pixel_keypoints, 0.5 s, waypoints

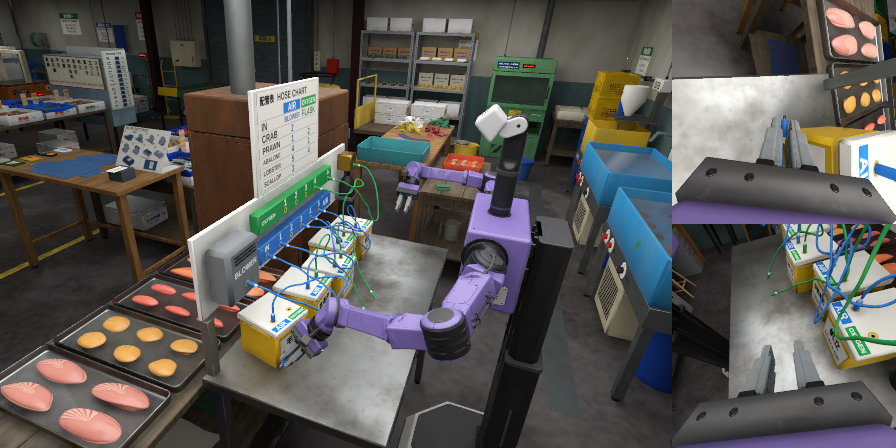R 287 -63 1790, -37 86 -35, -89 -22 40, 28. L -138 385 1162, -66 70 27, -61 -71 36, 12. Base. Camera 929, 3 -90 -43

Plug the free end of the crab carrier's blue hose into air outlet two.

R572443500 L517580511487614511490623513 B500500500
